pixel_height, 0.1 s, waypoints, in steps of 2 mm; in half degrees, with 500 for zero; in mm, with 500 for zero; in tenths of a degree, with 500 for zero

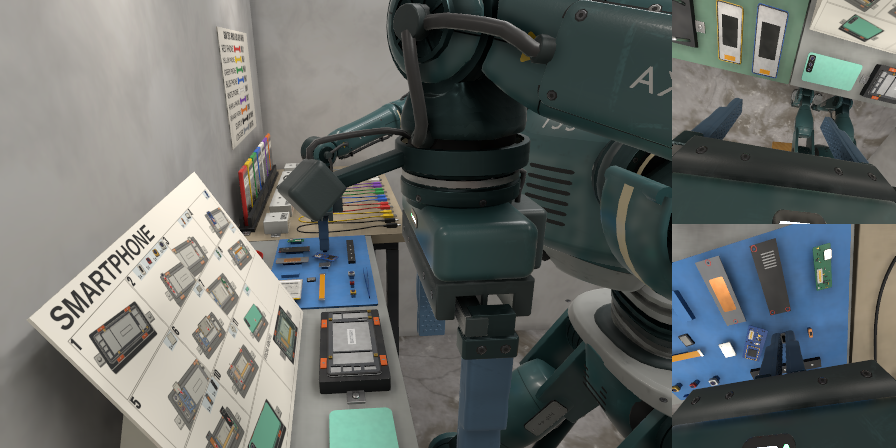R -46 404 958, 0 100 1, -1 -1 100, 7. L 65 197 247, 0 100 0, -1 0 100, 110. Base. Camera 1248, -2 35 94, 100 5 0

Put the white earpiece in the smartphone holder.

R324232438499500500498 L448367526 B500500500
